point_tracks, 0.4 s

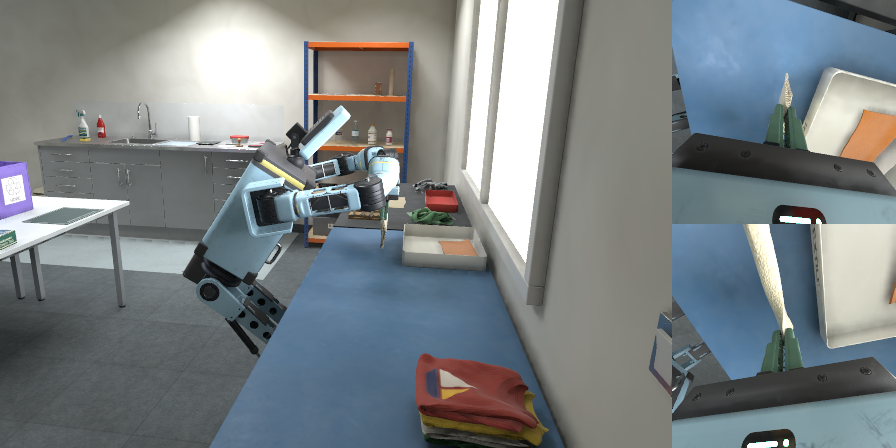R 187 -29 1966, -1 96 27, 99 5 -15, 4. L 217 -87 2180, -1 96 27, 99 5 -14, 4. Base. Camera 662, 2 -96 -27
0: (383.7, 185.7, 1.934)
1: (379.4, 215.5, 1.968)
2: (385.6, 215.8, 1.965)
10: (385.7, 175.9, 2.147)
11: (387.5, 203.2, 2.178)
12: (381.9, 202.9, 2.182)
base: (0.000, 0.000, 0.000)

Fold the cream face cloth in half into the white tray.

0: (391.5, 187.6, 1.908)
1: (387.6, 217.8, 1.941)
2: (392.8, 218.1, 1.938)
10: (393.1, 177.5, 2.122)
11: (394.4, 205.0, 2.153)
12: (389.7, 204.8, 2.156)
